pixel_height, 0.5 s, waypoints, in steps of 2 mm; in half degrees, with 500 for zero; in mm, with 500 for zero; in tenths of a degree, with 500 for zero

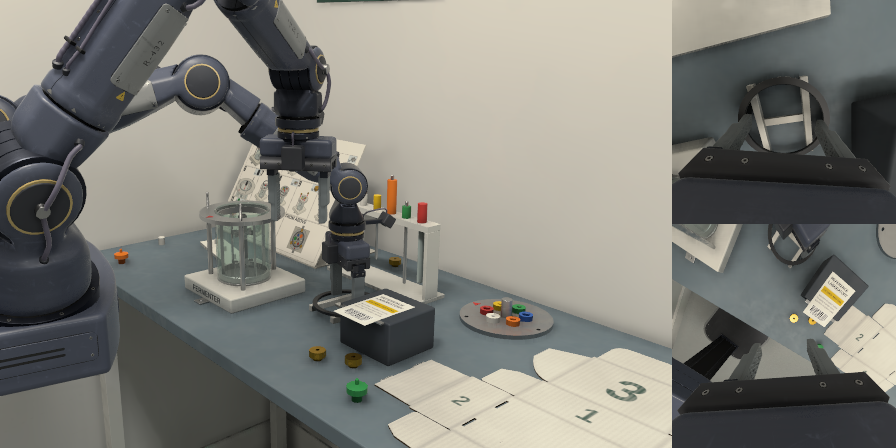R -57 288 1072, 0 100 0, 98 0 -19, 65. L 22 504 1261, 0 100 0, 38 0 -93, 91. Base. Camera 1290, 0 27 96, 100 0 0

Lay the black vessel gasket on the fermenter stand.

R298213501500500500500 L345266424500501500507
